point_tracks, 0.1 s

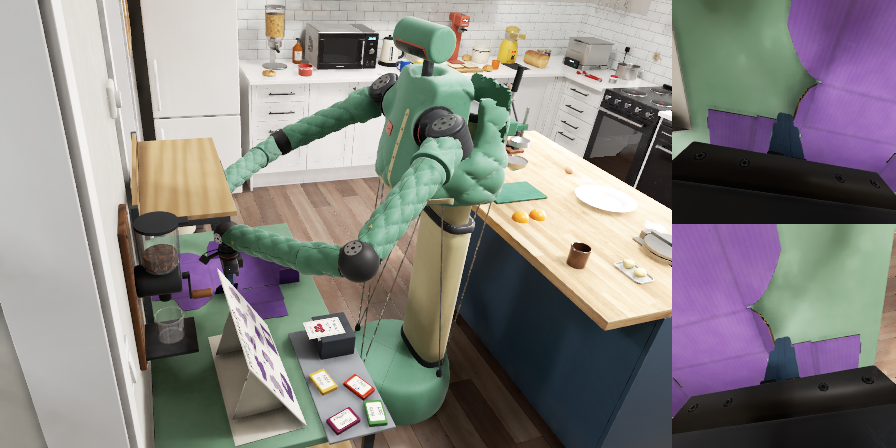R -466 59 2068, -7 86 51, -32 -50 80, 0. L -365 211 1822, -6 86 51, -32 -50 81, 0. Base. Camera 1194, 6 -86 -51
0: (214.5, 211.4, 2.007)
1: (216.4, 239.4, 2.060)
2: (215.7, 236.7, 2.076)
10: (227.7, 255.3, 1.761)
11: (228.7, 282.4, 1.830)
12: (229.6, 285.8, 1.814)
base: (0.000, 0.000, 0.000)

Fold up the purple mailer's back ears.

0: (215.3, 215.7, 1.982)
1: (217.5, 244.8, 2.029)
2: (216.8, 242.3, 2.045)
10: (226.1, 250.4, 1.785)
11: (226.7, 275.8, 1.861)
12: (227.6, 279.5, 1.845)
